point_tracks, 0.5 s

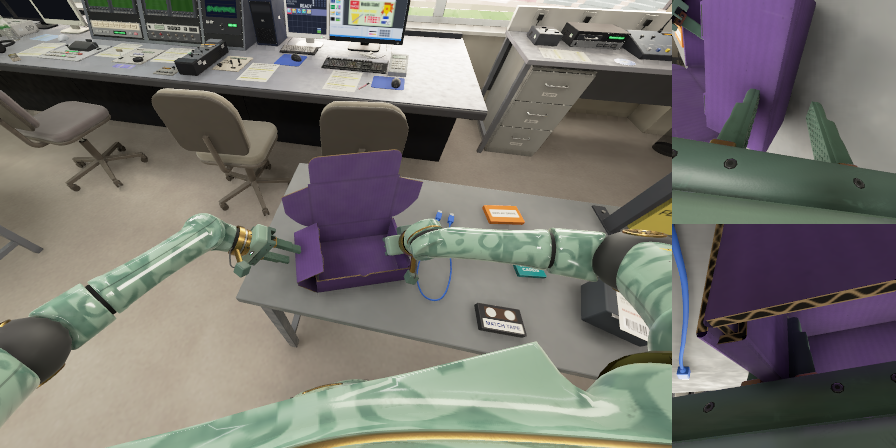R 175 63 706, -7 14 99, -99 13 -9, 9. L -122 81 639, 76 30 58, -63 54 55, 48. Base. Head -11 53. Camera 627, 0 -61 -79
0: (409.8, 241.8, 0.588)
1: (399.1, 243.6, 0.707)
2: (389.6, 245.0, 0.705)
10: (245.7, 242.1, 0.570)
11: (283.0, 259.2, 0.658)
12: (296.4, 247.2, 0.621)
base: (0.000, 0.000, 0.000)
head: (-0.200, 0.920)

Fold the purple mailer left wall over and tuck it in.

0: (408.9, 244.4, 0.594)
1: (397.6, 245.2, 0.714)
2: (389.0, 246.5, 0.711)
10: (271.5, 228.2, 0.545)
11: (297.8, 252.1, 0.643)
12: (319.6, 238.9, 0.608)
